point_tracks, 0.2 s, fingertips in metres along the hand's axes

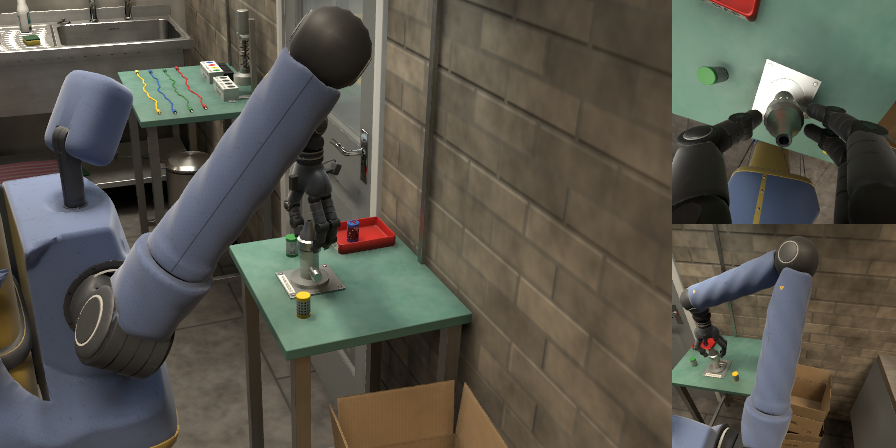R -58 26 1768, -1 90 43, 61 35 -71, 57, tips 0 -40 176, 15 39 178, -15 39 178. Camera 1789, 1 -90 -43
0: (308.5, 184.6, 1.716)
1: (298.5, 228.7, 1.795)
2: (319.1, 241.2, 1.740)
3 thumb: (0.000, -0.040, 0.176)
4 index: (0.015, 0.039, 0.178)
5 middle: (-0.015, 0.039, 0.178)

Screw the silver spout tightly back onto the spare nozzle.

0: (308.6, 184.7, 1.716)
1: (293.7, 231.2, 1.784)
2: (324.2, 238.8, 1.752)
